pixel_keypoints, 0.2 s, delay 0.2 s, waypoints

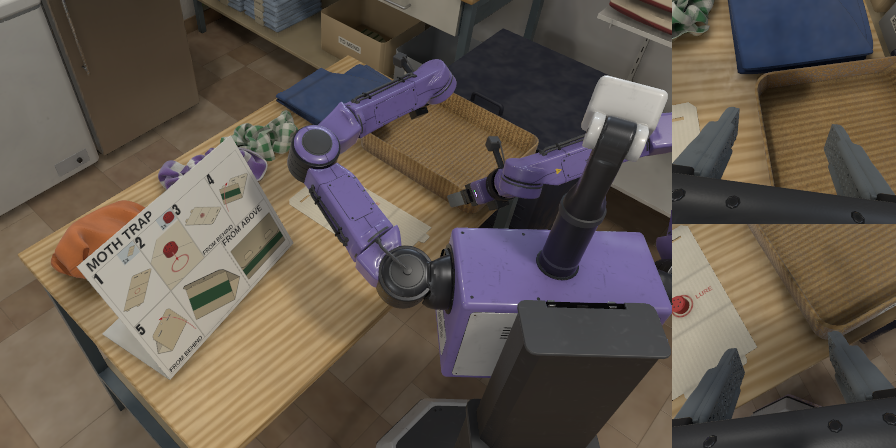R 302 -67 1376, -28 10 95, 90 -33 30, 79. L 152 -282 1502, -28 10 95, 89 -33 30, 81. Base. Camera 1921, 1 -66 -75

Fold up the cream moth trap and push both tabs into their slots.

R660441501613465501649444501 L580306501577320501542337501 B530503632
